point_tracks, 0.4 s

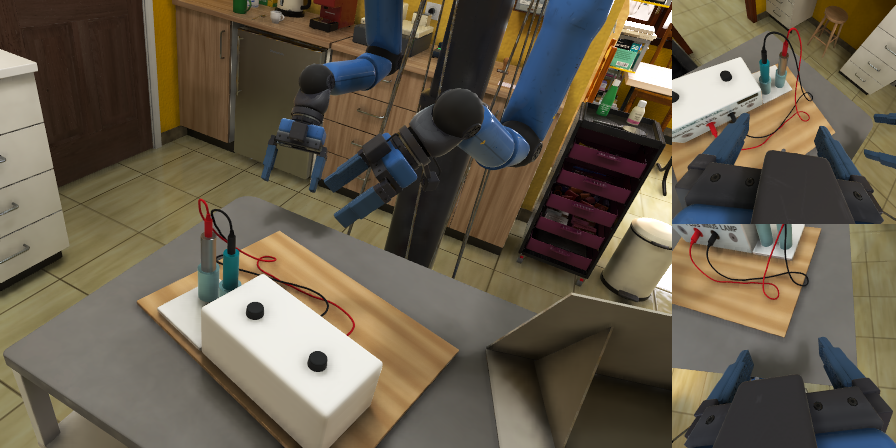R -98 -92 999, -25 96 -9, -96 -24 11, 94. L 5 -40 760, -80 56 23, -17 -57 80, 94. Base. Camera 595, 15 -82 -55
0: (303.4, 125.8, 1.010)
1: (314.4, 185.6, 0.992)
2: (263.1, 173.1, 1.005)
10: (400.2, 153.9, 0.732)
11: (332.6, 180.2, 0.806)
12: (344.9, 217.9, 0.714)
base: (0.000, 0.000, 0.000)

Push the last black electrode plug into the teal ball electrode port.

done
